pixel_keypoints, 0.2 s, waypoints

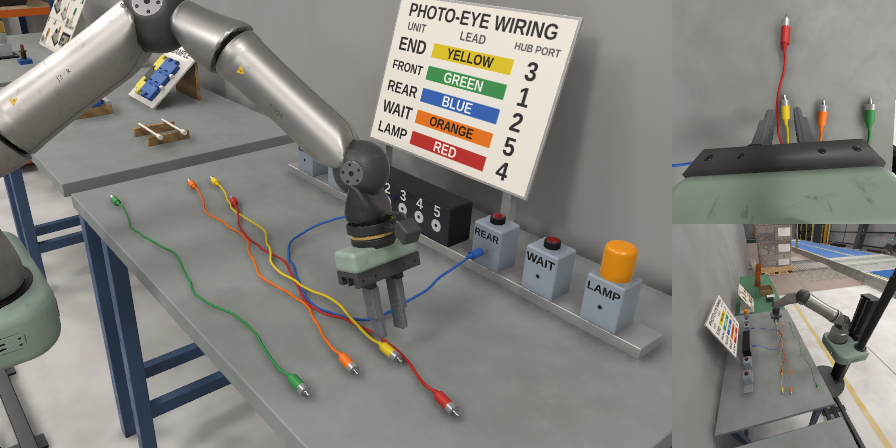R 76 141 894, 19 96 19, -81 26 -53, 27. Base. Camera 573, 0 -90 -44

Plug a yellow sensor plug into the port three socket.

R543536492566647500540663501 B500500500
